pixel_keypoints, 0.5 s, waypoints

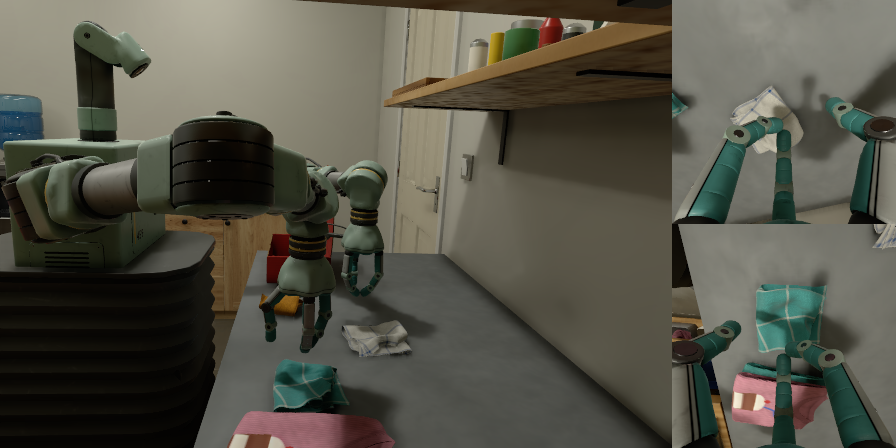R -52 195 761, -4 98 20, 94 11 -32, 38, tips 0 -61 146, 9 5 146, -9 5 147. L 52 144 1015, -5 98 20, -19 -21 96, 37, tips 0 60 146, 9 -5 147, -9 -5 147. Base. Camera 443, 4 -98 -20

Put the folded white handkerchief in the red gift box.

R463575504442677491479679518t500500500i500500501m500500500 L540535475533608473540621478t500499500i500500500m499500501 B500500500
